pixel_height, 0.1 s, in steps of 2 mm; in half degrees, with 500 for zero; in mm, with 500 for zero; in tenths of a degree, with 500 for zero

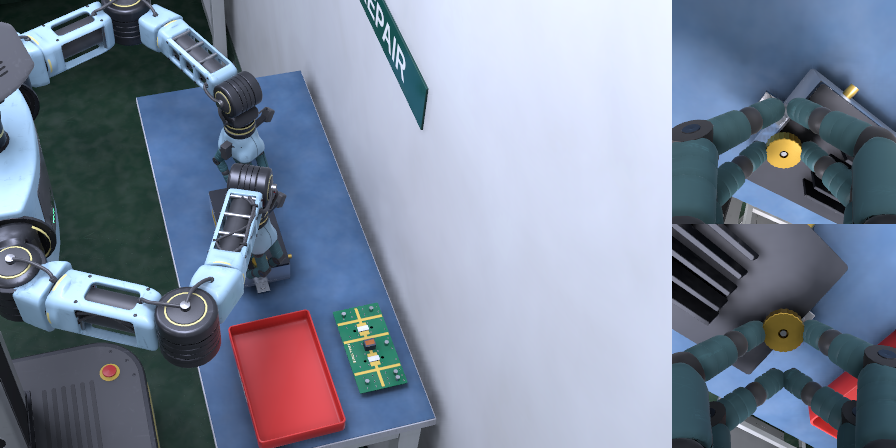R -103 1483 1138, 0 100 0, 83 0 -56, 20, tips 18 -18 130, 19 18 131, -19 6 126, -19 -7 126. L -135 1483 1357, 0 100 0, 79 0 -62, 1, tips 19 9 128, 19 -7 127, -19 -19 131, -19 19 131. Base. Camera 2349, 2 77 64, 100 -3 0

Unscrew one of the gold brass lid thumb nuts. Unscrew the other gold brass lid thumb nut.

R259266433500421500485t500512496i500480492m500494498r500505497 L236175433500422500516t500508503i500490504m500502500r500498500 B500500500
